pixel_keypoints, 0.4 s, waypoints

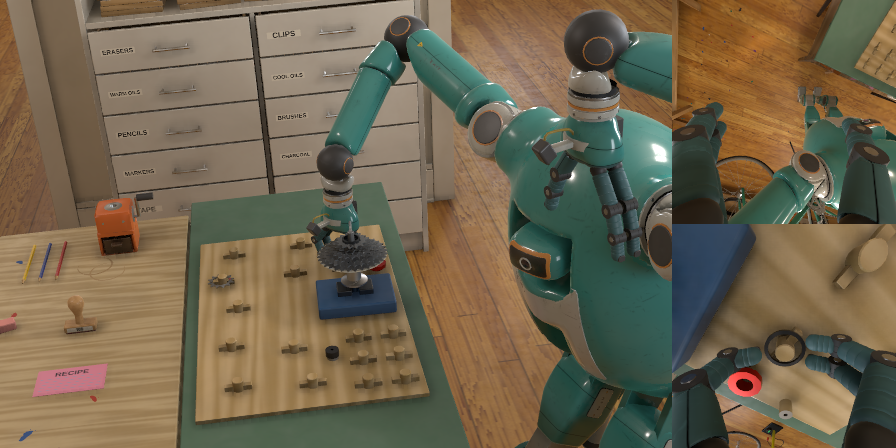R 16 86 2118, 8 88 47, -72 -27 64, 43, tips 0 -31 130, 12 29 130, -12 29 131. L 314 -2 1277, 7 88 47, -42 -40 81, 126, tips 0 75 145, 12 -74 147, -12 -74 147. Base. Camera 1092, -7 -88 -47

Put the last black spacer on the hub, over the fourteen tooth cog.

R502484500514564504500556496t500509498i500494499m500494499 L753364500 B500500500
